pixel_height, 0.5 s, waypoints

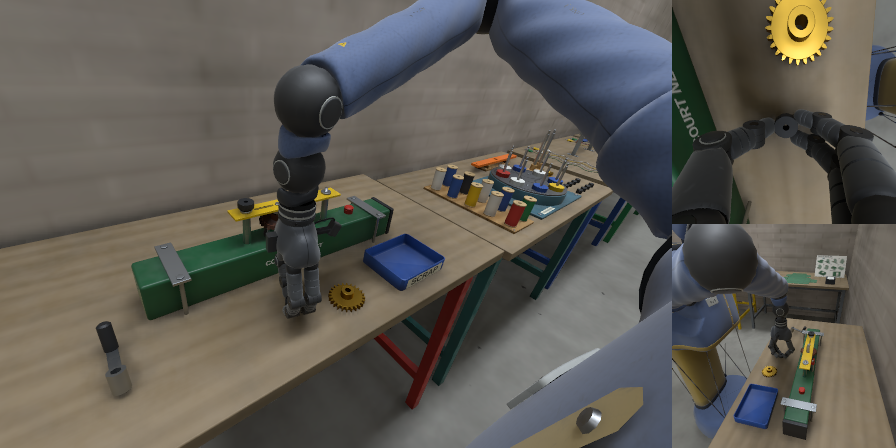R -34 439 450, 0 100 0, 44 0 -90, 20, tips 0 -22 176, 15 22 177, -15 20 177. Camera 472, 6 51 86, 99 -11 0

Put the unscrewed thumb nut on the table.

R291301020500501500507t500496500i500504500m500504500
